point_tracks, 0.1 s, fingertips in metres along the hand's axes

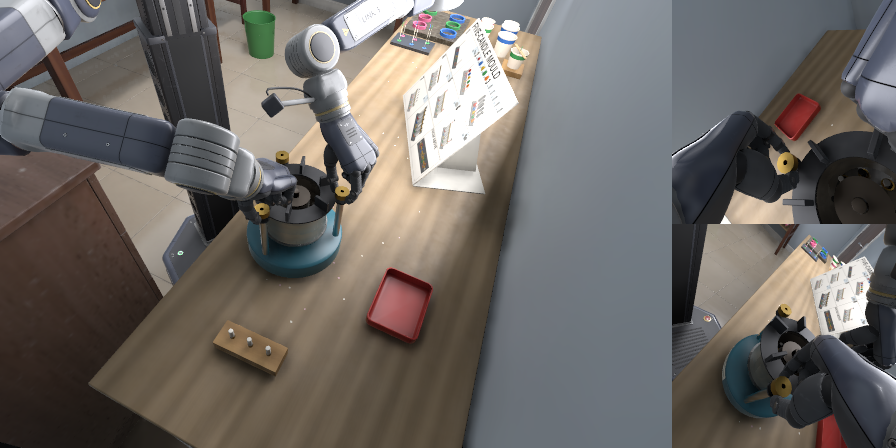R -127 -23 623, -9 63 77, 43 -68 60, 10, tips 14 29 124, 15 65 125, 7 44 63, -10 43 56, -22 42 51. L 12 -58 668, -10 63 77, -70 -59 40, 11, tips 16 -29 124, 16 -64 125, 7 -45 63, -10 -43 56, -22 -42 51. Base. Camera 649, 10 -63 -77
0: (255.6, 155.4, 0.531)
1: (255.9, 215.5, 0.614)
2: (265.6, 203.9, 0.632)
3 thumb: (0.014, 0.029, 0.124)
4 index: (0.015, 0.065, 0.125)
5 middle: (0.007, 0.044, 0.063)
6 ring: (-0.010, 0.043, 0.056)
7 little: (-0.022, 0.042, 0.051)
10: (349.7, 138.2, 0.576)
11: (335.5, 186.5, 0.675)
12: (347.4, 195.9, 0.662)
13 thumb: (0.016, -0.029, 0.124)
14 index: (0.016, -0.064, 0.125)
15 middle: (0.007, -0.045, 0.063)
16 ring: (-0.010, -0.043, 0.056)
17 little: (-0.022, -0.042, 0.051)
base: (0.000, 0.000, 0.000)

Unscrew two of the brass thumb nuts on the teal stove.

0: (255.3, 154.3, 0.528)
1: (257.3, 212.8, 0.615)
2: (263.8, 205.1, 0.627)
3 thumb: (0.018, 0.049, 0.118)
4 index: (0.018, 0.045, 0.118)
5 middle: (0.007, 0.045, 0.063)
7 little: (-0.022, 0.041, 0.051)
10: (349.8, 137.2, 0.574)
11: (337.6, 187.4, 0.670)
12: (345.3, 193.5, 0.662)
13 thumb: (0.018, -0.051, 0.117)
14 index: (0.019, -0.042, 0.117)
